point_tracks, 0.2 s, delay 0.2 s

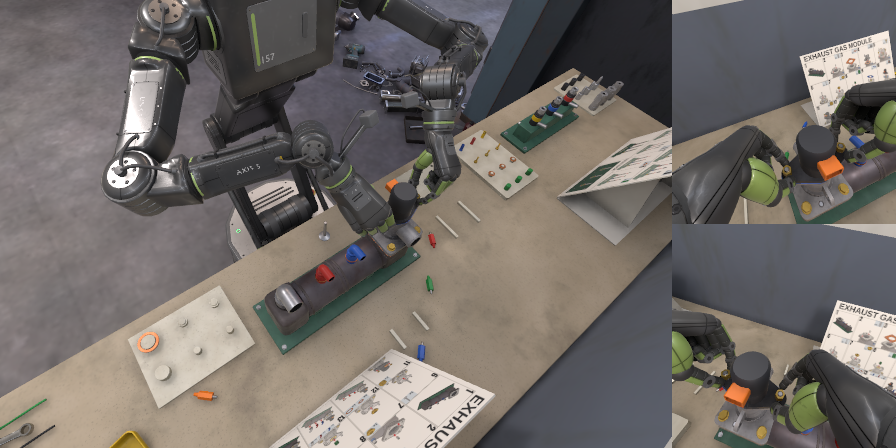R 90 -14 731, 30 26 92, 58 71 -39, 10, tips 15 29 124, 15 65 126, 7 43 73, -10 40 64, -22 40 58. L 172 -61 769, -40 67 62, -57 -72 40, 4, tips 15 -34 124, 16 -62 125, 7 -43 66, -10 -40 58, -22 -39 53. Base. Camera 821, 6 -53 -85
0: (367.0, 196.4, 0.621)
1: (375.2, 210.9, 0.737)
2: (384.6, 221.5, 0.725)
3: (0.015, 0.029, 0.124)
4: (0.015, 0.065, 0.126)
5: (0.007, 0.043, 0.073)
6: (-0.010, 0.040, 0.064)
7: (-0.022, 0.040, 0.058)
10: (450.4, 148.7, 0.694)
11: (412.6, 190.1, 0.774)
12: (420.0, 197.8, 0.764)
13: (0.015, -0.034, 0.124)
14: (0.016, -0.062, 0.125)
15: (0.007, -0.043, 0.066)
16: (-0.010, -0.040, 0.058)
17: (-0.022, -0.039, 0.053)
base: (0.000, 0.000, 0.000)

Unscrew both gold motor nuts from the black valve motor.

0: (361.2, 184.4, 0.633)
1: (379.4, 210.8, 0.737)
2: (381.5, 221.0, 0.725)
3: (0.015, 0.033, 0.124)
4: (0.015, 0.060, 0.126)
5: (0.007, 0.044, 0.074)
6: (-0.010, 0.040, 0.066)
7: (-0.021, 0.040, 0.059)
10: (459.1, 159.6, 0.681)
11: (416.3, 190.6, 0.773)
12: (418.7, 199.3, 0.762)
13: (0.015, -0.036, 0.123)
14: (0.016, -0.060, 0.124)
15: (0.006, -0.043, 0.074)
16: (-0.010, -0.040, 0.065)
17: (-0.021, -0.039, 0.059)
